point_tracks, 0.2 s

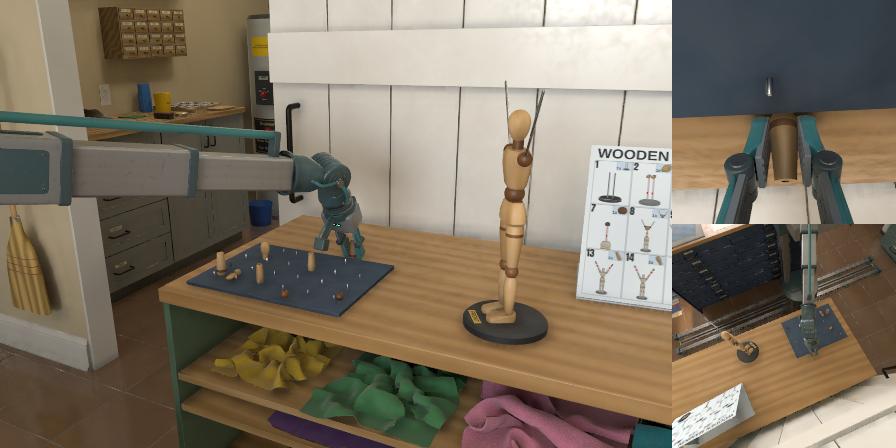R 39 59 1320, 24 69 68, -88 -13 45, 19. Base. Camera 474, -2 -95 -30
0: (339.8, 211.5, 1.238)
1: (360.4, 250.6, 1.312)
2: (344.6, 247.9, 1.329)
base: (0.000, 0.000, 0.000)

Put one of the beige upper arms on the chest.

0: (339.8, 211.4, 1.238)
1: (356.6, 249.9, 1.316)
2: (348.5, 248.5, 1.325)
